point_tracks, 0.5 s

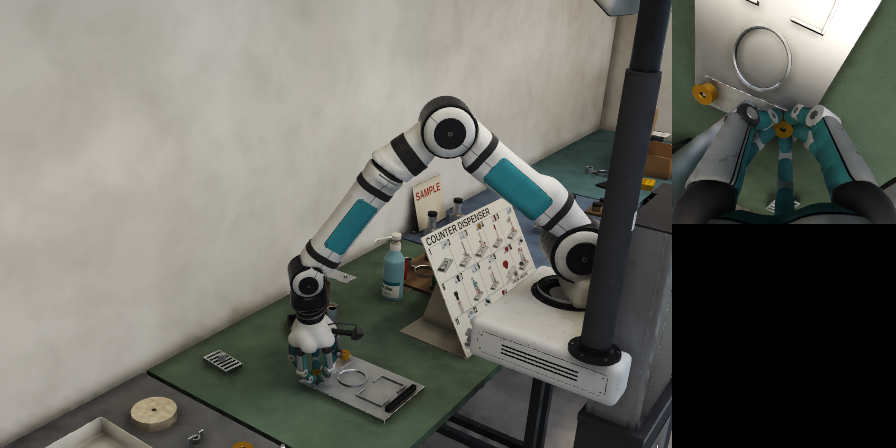R -41 321 1659, 7 87 49, -93 23 -27, 19, tips 0 -17 147, 15 -6 146, 11 13 145, -9 16 146, -18 -5 146. Base. Camera 943, 3 -93 -37
0: (311.0, 326.9, 1.600)
1: (324.3, 368.6, 1.664)
2: (307.4, 373.7, 1.653)
3: (0.000, -0.017, 0.147)
4: (0.015, -0.006, 0.146)
5: (0.011, 0.013, 0.145)
6: (-0.009, 0.016, 0.146)
7: (-0.018, -0.005, 0.146)
base: (0.000, 0.000, 0.000)

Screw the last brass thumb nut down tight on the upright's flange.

0: (310.8, 326.6, 1.600)
1: (321.1, 369.9, 1.661)
2: (310.5, 372.0, 1.657)
3: (0.000, 0.003, 0.135)
4: (-0.011, 0.005, 0.128)
5: (-0.005, -0.005, 0.130)
6: (0.002, -0.008, 0.130)
7: (0.010, 0.001, 0.128)
